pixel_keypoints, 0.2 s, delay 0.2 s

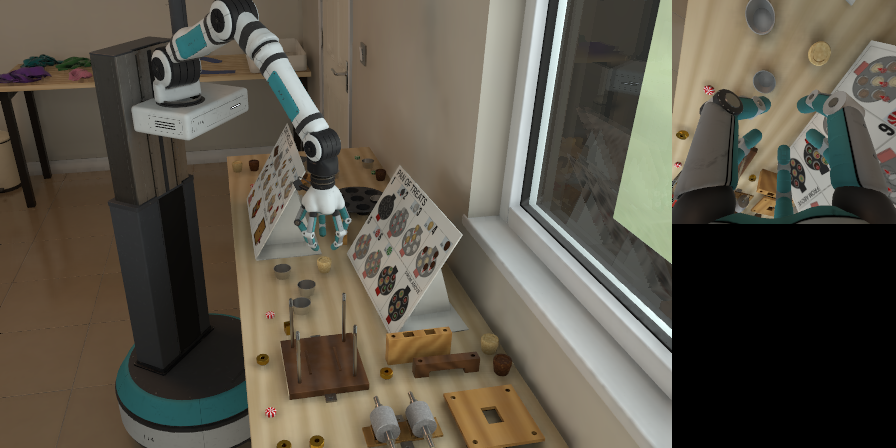R -31 38 1605, 1 89 46, 98 10 -20, 61, tips 0 -39 147, 36 -12 146, 22 31 147, -23 31 146, -36 -12 146. Base. Camera 1773, 0 -89 -46

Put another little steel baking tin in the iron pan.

R466504472451565473485571473t500500499i500500500m500500500r500500500l500500500 B500500500
